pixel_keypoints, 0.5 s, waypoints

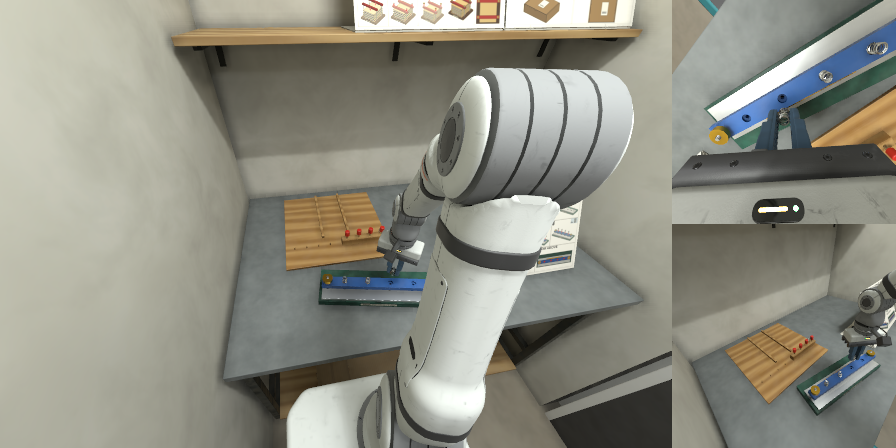R 169 133 708, -1 74 67, -89 -31 33, 14. Base. Camera 692, 0 -74 -67

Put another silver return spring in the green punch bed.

R563532519560575519552571515 B500500500
